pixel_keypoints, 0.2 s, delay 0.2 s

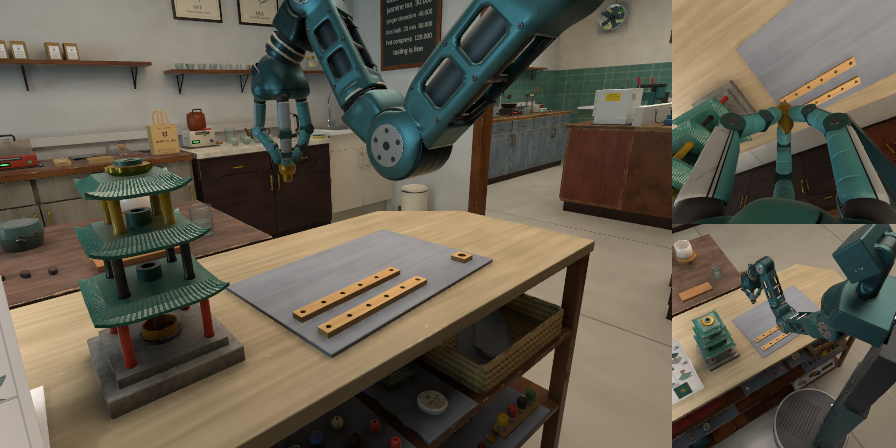R -86 -116 681, 4 95 31, 94 6 -33, 13, tips 0 -12 152, 14 8 152, -14 8 152. Base. Camera 360, -4 -95 -30

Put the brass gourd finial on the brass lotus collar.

R382242385386369385399368395t500510495i484495492m513495493 B500500500
